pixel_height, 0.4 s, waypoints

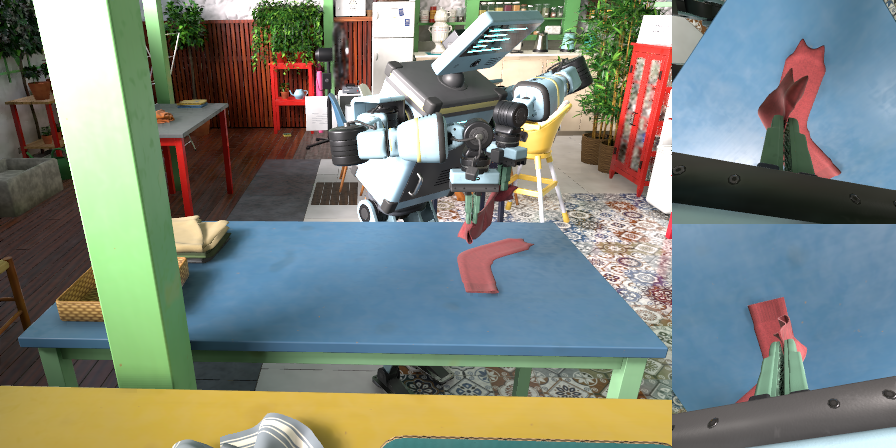R 327 475 1173, 1 100 -7, -99 1 10, 3. L 479 475 1421, 0 100 0, 48 0 -88, 4. Base. Camera 663, -1 38 92, 100 2 0

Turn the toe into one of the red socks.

R450214185506502500497 L486182187500502501502 B500500500
